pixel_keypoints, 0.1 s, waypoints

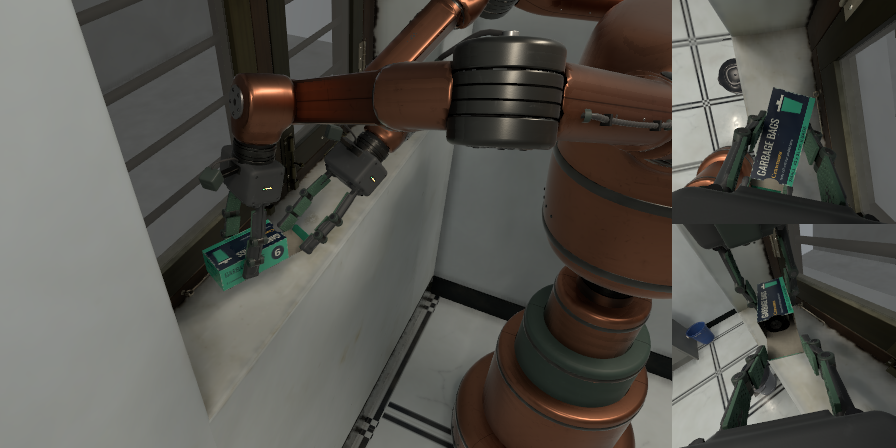R -64 13 932, -65 76 0, -61 -52 61, 59. L -158 51 869, -20 83 51, -61 -52 60, 59. Camera 718, -1 -76 -65

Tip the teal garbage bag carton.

R507432500475525502452493499 L412451499393526497415563501
